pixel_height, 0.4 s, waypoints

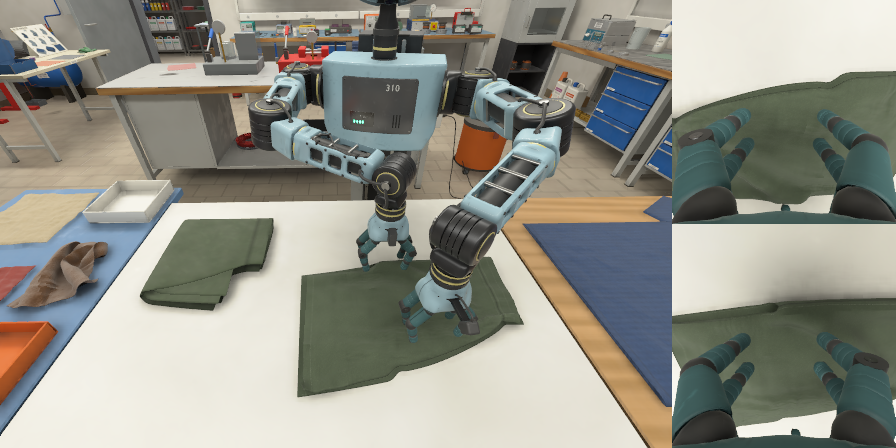R 103 497 488, 0 100 1, 100 0 4, 68, tips 18 -42 131, 19 42 131, -19 42 131, -19 -43 131. L 172 498 320, -1 100 0, -99 -1 -14, 69, tips 18 42 131, 19 -42 131, -19 -42 131, -19 42 131. Base. Camera 571, -1 62 78, 100 1 0

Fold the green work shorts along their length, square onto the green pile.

R394260073500493500501t500500500i500500500m500500500r500499500 L432324073500500500501t500500500i500500500m500500500r500500500 B498502472
